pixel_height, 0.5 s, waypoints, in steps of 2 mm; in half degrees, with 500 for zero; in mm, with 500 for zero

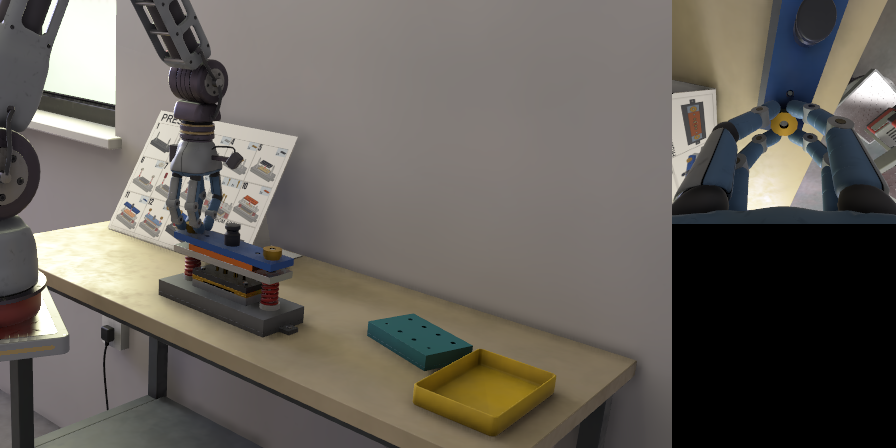R -223 373 1386, 1 100 0, -40 0 -92, 6, tips 19 -11 147, 18 11 147, -18 12 146, -18 -11 146. Camera 1308, 2 25 97, 100 -8 0

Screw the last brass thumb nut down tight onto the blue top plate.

R194221468500423499509t500495500i500505499m500505499r500495499
